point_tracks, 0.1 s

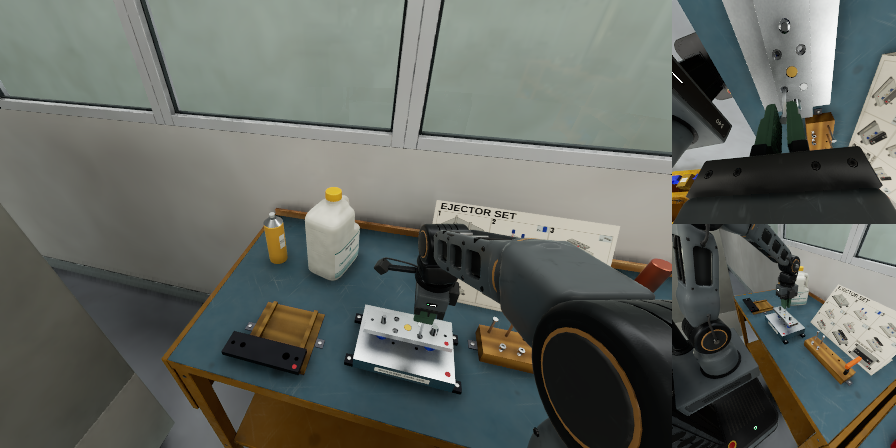R 183 185 612, 0 81 59, 26 -57 78, 11. Base. Camera 687, 0 -81 -59
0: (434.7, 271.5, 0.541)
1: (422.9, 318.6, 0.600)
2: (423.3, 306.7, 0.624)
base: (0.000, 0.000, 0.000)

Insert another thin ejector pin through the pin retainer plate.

0: (432.6, 278.9, 0.552)
1: (421.3, 323.8, 0.613)
2: (421.7, 313.1, 0.634)
